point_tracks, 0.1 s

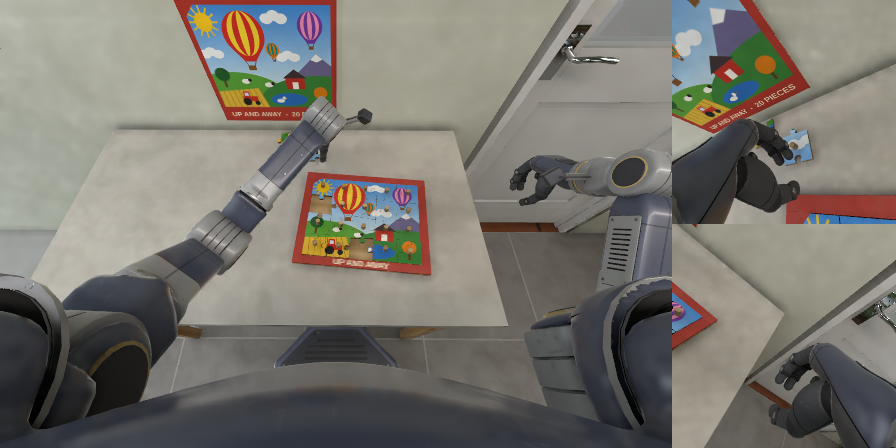R 425 -71 603, 0 47 88, 0 -88 47, 26, tips 15 27 124, 23 67 125, 6 67 125, -10 40 66, -21 39 60. L -45 -202 743, 1 46 89, 32 84 -44, 26, tips 15 -26 125, 24 -67 125, 7 -68 125, -10 -40 66, -21 -39 60. Base. Head 0 62. Camera 636, 0 -47 -88
0: (559.8, 155.9, 0.497)
1: (523.7, 200.6, 0.592)
2: (517.0, 184.1, 0.613)
3: (0.015, 0.027, 0.124)
4: (0.023, 0.067, 0.125)
5: (0.006, 0.067, 0.125)
6: (-0.010, 0.040, 0.066)
7: (-0.021, 0.039, 0.060)
10: (316.2, 116.7, 0.636)
11: (321.5, 157.5, 0.733)
12: (316.8, 145.7, 0.753)
13: (0.015, -0.026, 0.125)
14: (0.024, -0.067, 0.125)
15: (0.007, -0.068, 0.125)
16: (-0.010, -0.040, 0.066)
17: (-0.021, -0.039, 0.060)
base: (0.000, 0.000, 0.000)
head: (0.001, 1.082)

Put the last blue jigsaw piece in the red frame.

0: (560.4, 156.3, 0.496)
1: (524.0, 200.8, 0.592)
2: (517.4, 184.3, 0.613)
7: (-0.021, 0.039, 0.059)
10: (316.3, 116.9, 0.636)
11: (321.6, 157.7, 0.732)
12: (316.8, 145.8, 0.753)
base: (0.036, 0.003, 0.000)
